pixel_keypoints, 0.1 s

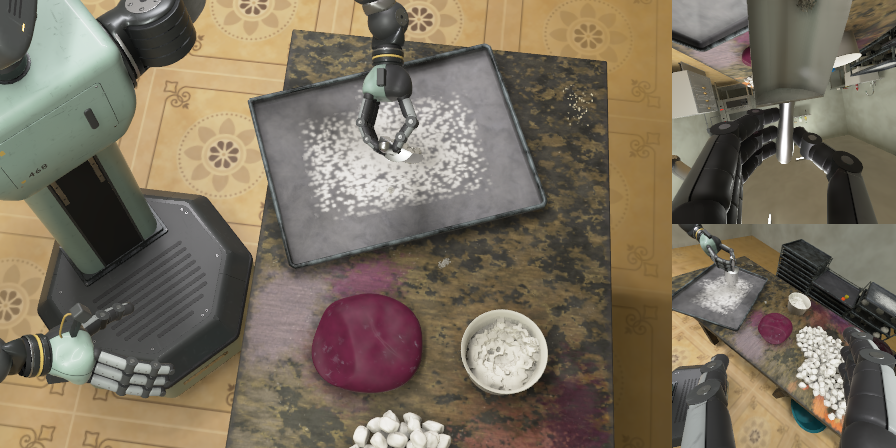R -290 179 1457, 80 -3 60, 47 64 -61, 126, tips 0 -75 145, 23 74 147, 0 74 147, -23 74 147. L 95 -147 1807, -1 100 -9, 95 -1 -30, 13, tips 0 18 145, 23 -12 146, 0 -13 146, -23 -14 146. Camera 1848, -2 -38 -93

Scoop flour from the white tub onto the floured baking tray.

R228690500 L556265515561356508549356505t500472486i500517491m500516493r500517493
